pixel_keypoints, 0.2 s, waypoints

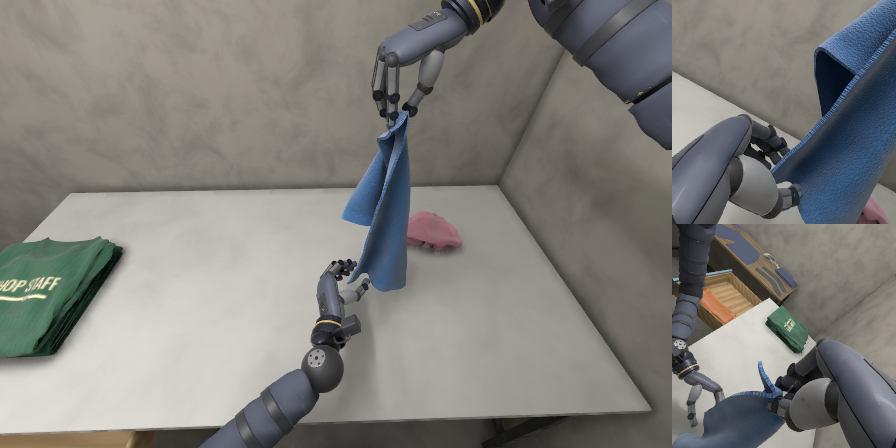R 86 -157 428, -14 72 68, -97 4 -24, 0, tips 18 35 125, 22 51 126, 3 46 125, -13 47 122, -27 49 110. L 50 115 658, 67 -25 70, 62 71 -34, 31, tips 15 -24 124, 21 -71 125, 4 -70 125, -13 -70 122, -28 -72 109. Base. Head 0 45. Camera 1494, 0 -71 -71

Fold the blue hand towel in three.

R584196499563341499551340499t501534484i498481490m502493496r500499500l499501500 L483607500527585502515563498t500496500i500504500m500504500r500506500l500505500 B500500500
